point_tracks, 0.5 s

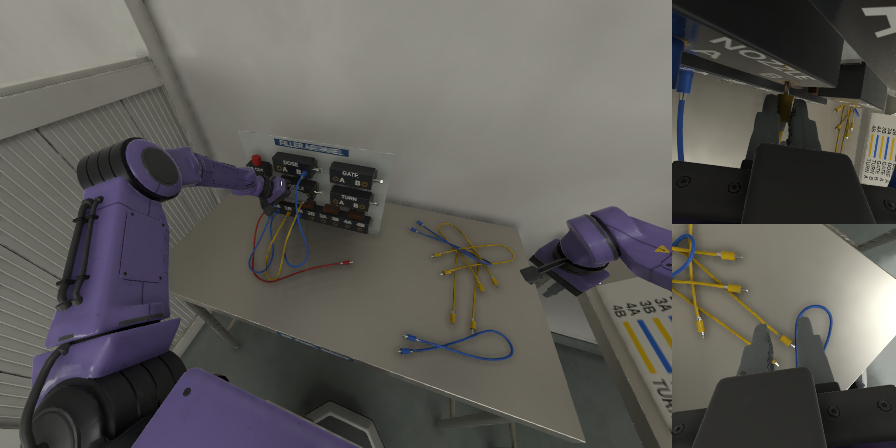R 478 141 519, 25 59 77, 42 65 -63, 25. L -123 -90 799, 73 17 66, 67 -33 -66, 13. Base. Head 20 46. Camera 693, 0 -70 -72
0: (571.7, 260.0, 0.427)
1: (533.0, 276.2, 0.533)
2: (552.6, 292.3, 0.505)
10: (269.2, 188.4, 0.720)
11: (303.1, 195.7, 0.788)
12: (297.8, 199.5, 0.810)
base: (0.000, 0.000, 0.000)
head: (0.349, 0.801)

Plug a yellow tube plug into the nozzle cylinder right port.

0: (571.8, 260.0, 0.427)
1: (533.1, 276.2, 0.533)
2: (552.7, 292.3, 0.505)
10: (272.8, 184.6, 0.735)
11: (304.8, 192.8, 0.808)
12: (301.6, 195.0, 0.821)
base: (0.000, 0.000, 0.001)
head: (0.346, 0.802)
